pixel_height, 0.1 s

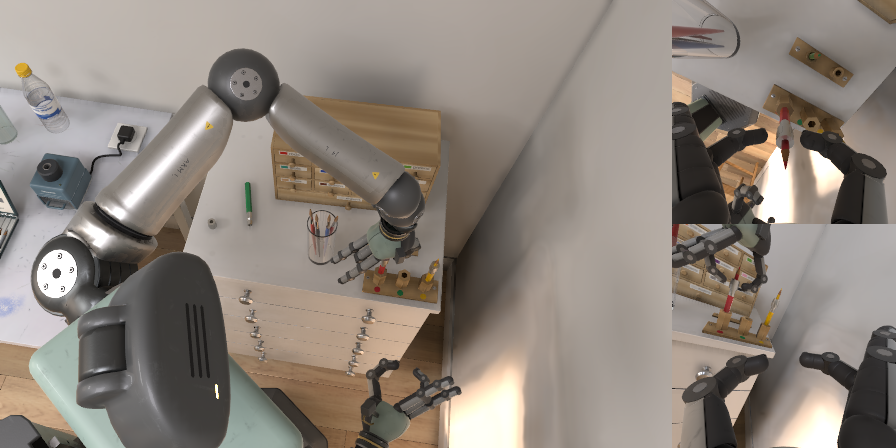R 194 1037 248, 45 -8 89, 75 -50 -43, 32, tips 0 -25 129, 23 99 132, 0 24 131, -23 101 131. L 154 1012 459, 0 100 0, 96 0 27, 33, tips 0 26 129, 23 -101 131, 0 -25 130, -23 -98 133. Base. Camera 1125, 5 88 47, 100 -5 0

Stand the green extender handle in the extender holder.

R407364088500500500501t500500500i500505495m500501500r500503497 L384257127500500500501t500500500i500497497m500499500r500496496 B500500500
